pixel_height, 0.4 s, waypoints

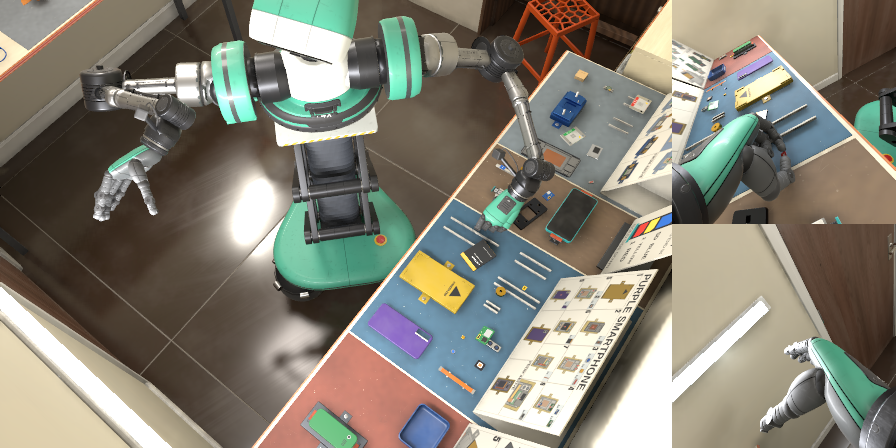R -498 993 581, 3 38 -92, -99 12 2, 96, tips 15 -12 123, 21 106 124, 4 106 125, -13 107 122, -28 104 102. L 288 1455 775, -19 97 15, 64 0 77, 2, tips 18 -34 106, 18 -57 108, 7 -44 66, -10 -42 59, -21 -41 53. Base. Camera 1461, -7 88 47, 100 8 0

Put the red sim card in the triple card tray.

R125210469 L483219013500500500498t500499499i500502499m500500501r500500501l501500501 B500500500
